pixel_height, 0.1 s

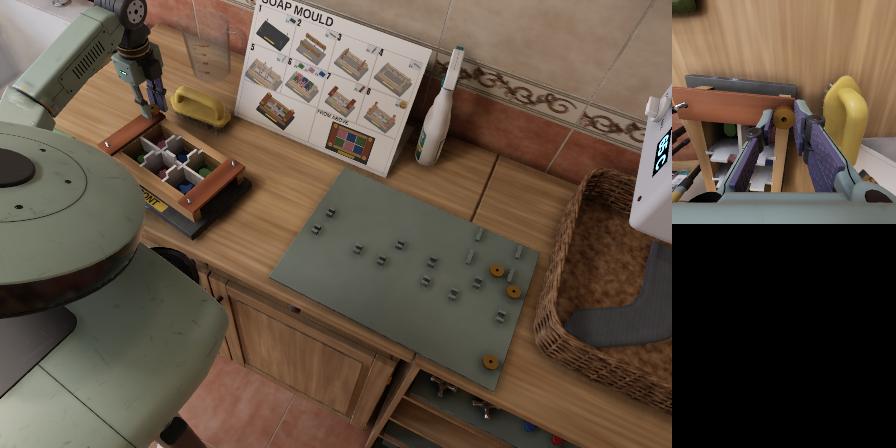R -361 811 861, 0 100 0, 51 0 86, 25. Base. Camera 911, 6 82 57, 100 -7 0

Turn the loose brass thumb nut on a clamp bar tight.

R151105100500554500475 B500500500
